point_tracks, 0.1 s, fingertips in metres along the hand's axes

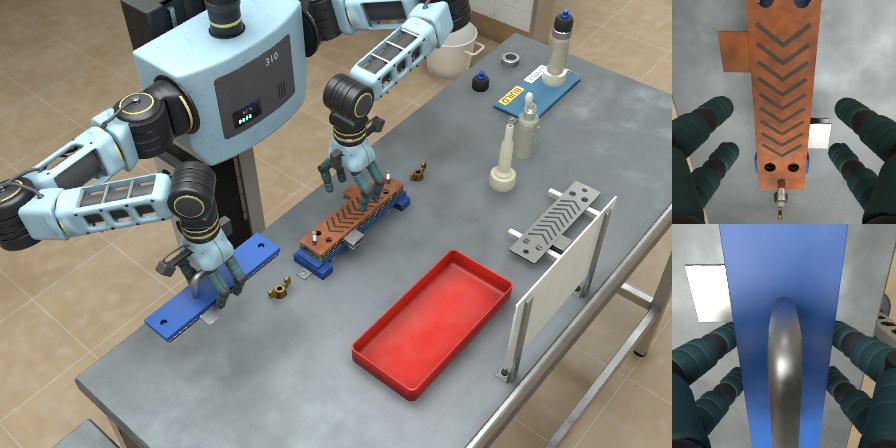R -205 104 1337, 4 69 72, -74 -46 49, 51, tips 18 -33 130, 19 34 131, -19 34 131, -19 -33 131. L 31 -64 1517, 4 70 72, 75 45 -49, 67, tips 18 42 131, 19 -42 131, -19 -42 131, -19 42 131. Base. Camera 1162, -5 -70 -72
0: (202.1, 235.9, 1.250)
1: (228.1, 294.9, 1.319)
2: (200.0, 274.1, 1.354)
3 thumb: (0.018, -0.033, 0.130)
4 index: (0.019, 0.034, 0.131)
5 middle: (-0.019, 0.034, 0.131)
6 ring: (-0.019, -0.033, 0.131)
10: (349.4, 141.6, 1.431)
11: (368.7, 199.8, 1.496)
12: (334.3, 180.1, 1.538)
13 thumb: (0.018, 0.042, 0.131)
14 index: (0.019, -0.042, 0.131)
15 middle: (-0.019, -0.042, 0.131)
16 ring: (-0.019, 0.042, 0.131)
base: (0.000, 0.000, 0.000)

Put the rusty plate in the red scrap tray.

0: (202.2, 233.2, 1.249)
1: (225.0, 290.3, 1.321)
2: (202.9, 273.9, 1.349)
3 thumb: (0.018, -0.008, 0.123)
4 index: (0.019, -0.007, 0.115)
5 middle: (-0.019, -0.007, 0.115)
6 ring: (-0.019, 0.006, 0.116)
10: (349.5, 141.1, 1.432)
11: (369.0, 199.3, 1.497)
12: (334.4, 179.6, 1.539)
